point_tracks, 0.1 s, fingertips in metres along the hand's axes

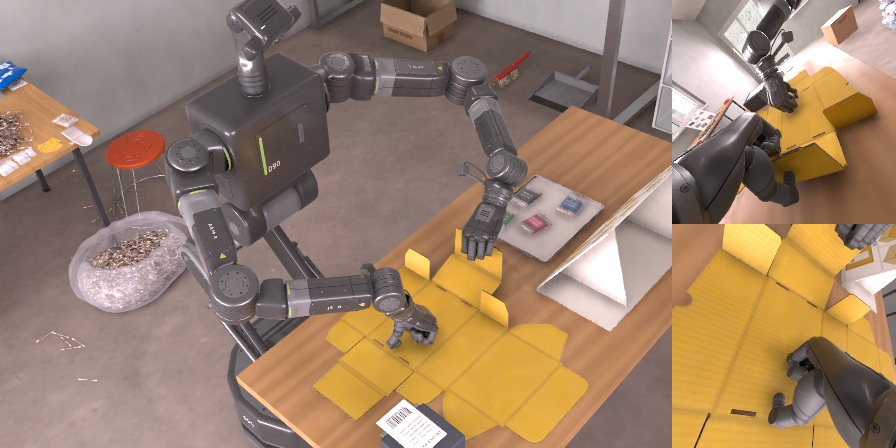R 163 266 1766, -11 82 55, 87 -19 46, 12, tips 16 16 107, 20 42 63, 6 43 74, -10 40 66, -21 39 60. L 313 81 1825, -2 87 50, 57 -40 72, 14, tips 15 -14 108, 21 -42 63, 6 -43 75, -10 -40 66, -21 -40 60. Base. Camera 1381, -11 -74 -66
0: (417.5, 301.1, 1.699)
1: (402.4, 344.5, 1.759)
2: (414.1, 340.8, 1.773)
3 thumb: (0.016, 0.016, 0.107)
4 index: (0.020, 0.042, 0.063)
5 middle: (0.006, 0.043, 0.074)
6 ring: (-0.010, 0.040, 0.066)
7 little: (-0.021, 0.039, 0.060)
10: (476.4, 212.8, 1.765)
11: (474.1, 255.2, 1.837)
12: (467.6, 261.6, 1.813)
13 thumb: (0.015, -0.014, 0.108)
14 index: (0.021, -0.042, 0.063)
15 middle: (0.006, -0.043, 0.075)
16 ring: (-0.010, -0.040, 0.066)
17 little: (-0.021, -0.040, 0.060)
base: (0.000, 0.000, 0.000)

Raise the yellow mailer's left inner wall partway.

0: (416.9, 304.5, 1.708)
1: (401.9, 347.2, 1.768)
2: (413.1, 343.6, 1.782)
3 thumb: (0.017, 0.017, 0.106)
4 index: (0.021, 0.042, 0.064)
6 ring: (-0.010, 0.040, 0.067)
7 little: (-0.021, 0.039, 0.059)
10: (466.8, 214.0, 1.729)
11: (465.8, 255.4, 1.805)
12: (461.9, 260.0, 1.791)
13 thumb: (0.016, -0.017, 0.107)
14 index: (0.021, -0.041, 0.064)
16 ring: (-0.011, -0.040, 0.066)
17 little: (-0.021, -0.039, 0.059)
base: (0.000, 0.000, -0.001)
